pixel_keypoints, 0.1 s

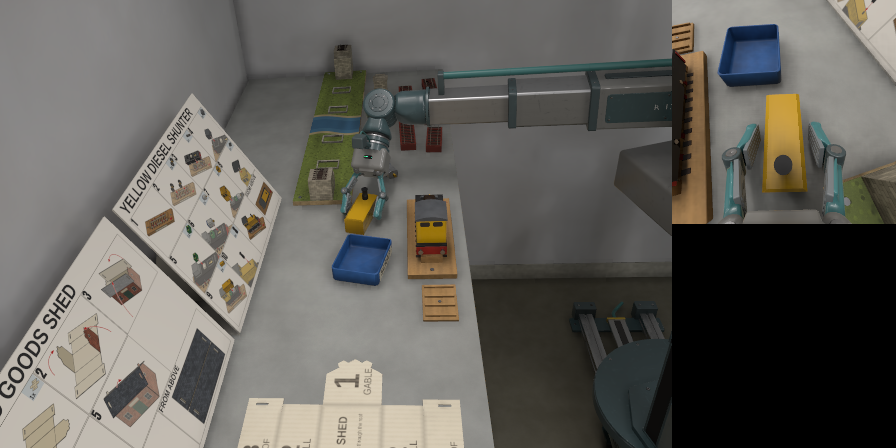R 53 -27 1319, -19 96 -18, -94 -13 33, 58. Base. Camera 767, -9 -81 -58

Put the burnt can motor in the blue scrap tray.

R536381488
